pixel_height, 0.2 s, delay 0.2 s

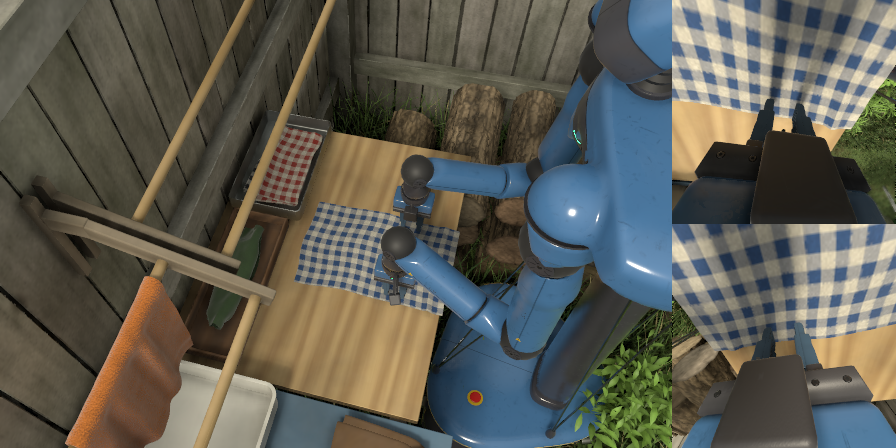R 130 1398 873, 0 100 0, -96 0 28, 30. L 77 1398 682, 0 100 0, 96 0 -28, 29. Base. Camera 1423, -4 85 53, 100 5 0

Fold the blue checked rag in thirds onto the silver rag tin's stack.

R411225013 L394291012 B500500500
